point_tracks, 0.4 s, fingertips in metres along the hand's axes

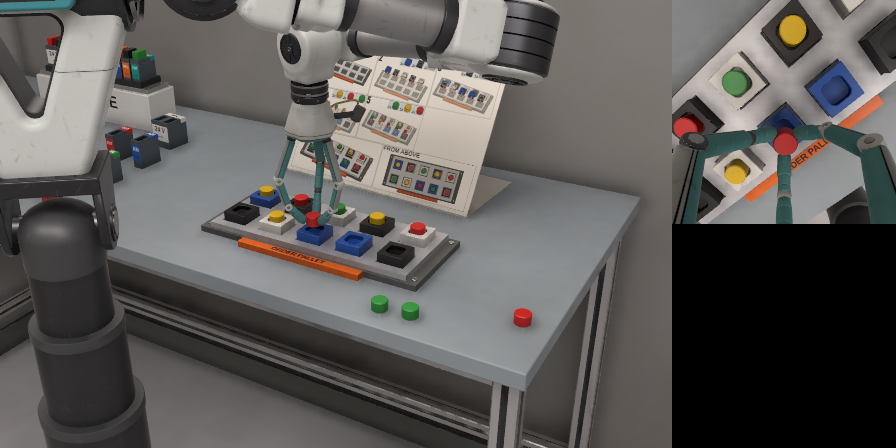R -37 -15 1391, 2 89 45, -20 44 -87, 21, tips 0 -15 199, 15 9 199, -16 10 199. Base. Camera 675, -2 -89 -45
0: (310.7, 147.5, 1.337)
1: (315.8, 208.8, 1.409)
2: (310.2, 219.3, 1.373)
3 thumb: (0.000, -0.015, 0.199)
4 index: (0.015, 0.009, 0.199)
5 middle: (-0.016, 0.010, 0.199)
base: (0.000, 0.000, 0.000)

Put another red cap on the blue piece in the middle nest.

0: (312.0, 152.5, 1.344)
1: (315.9, 215.1, 1.409)
2: (312.4, 221.9, 1.386)
3 thumb: (0.000, -0.006, 0.196)
4 index: (0.005, 0.002, 0.195)
5 middle: (-0.006, 0.003, 0.196)
